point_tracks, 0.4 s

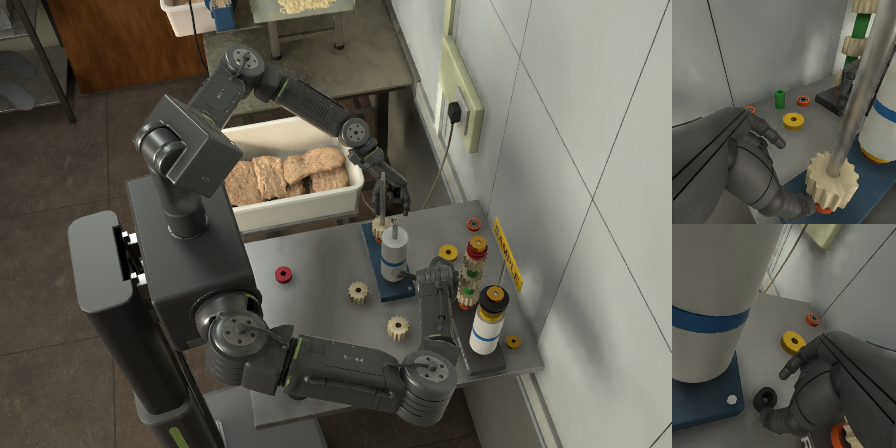R 206 130 1665, -15 49 86, 50 -71 49, 21, tips 13 16 104, 13 63 105, 5 36 62, -8 34 55, -18 33 50. L 128 -31 1741, -4 97 25, -100 -6 6, 38, tips 13 -5 105, 13 -73 105, 5 -37 60, -8 -34 53, -18 -33 48. Base. Camera 1476, -4 -59 -81
0: (442.0, 257.1, 1.562)
1: (423.5, 288.5, 1.655)
2: (431.6, 274.6, 1.675)
3: (0.013, 0.016, 0.104)
4: (0.013, 0.063, 0.105)
5: (0.005, 0.036, 0.062)
6: (-0.008, 0.034, 0.055)
7: (-0.018, 0.033, 0.050)
10: (393.0, 159.1, 1.711)
11: (377.6, 209.2, 1.743)
12: (402.4, 210.6, 1.740)
13: (0.013, -0.005, 0.105)
14: (0.013, -0.073, 0.105)
15: (0.005, -0.037, 0.060)
16: (-0.008, -0.034, 0.053)
17: (-0.018, -0.033, 0.048)
base: (0.000, 0.000, 0.000)

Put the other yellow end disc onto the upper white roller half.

0: (442.4, 259.0, 1.569)
1: (423.8, 291.0, 1.661)
2: (433.2, 275.5, 1.683)
3: (0.012, 0.013, 0.104)
4: (0.013, 0.067, 0.106)
5: (0.005, 0.036, 0.063)
6: (-0.009, 0.034, 0.056)
7: (-0.018, 0.033, 0.051)
10: (432.7, 175.8, 1.699)
11: (412.6, 220.8, 1.756)
12: (437.0, 225.3, 1.747)
15: (0.005, -0.037, 0.062)
16: (-0.008, -0.034, 0.055)
17: (-0.018, -0.033, 0.049)
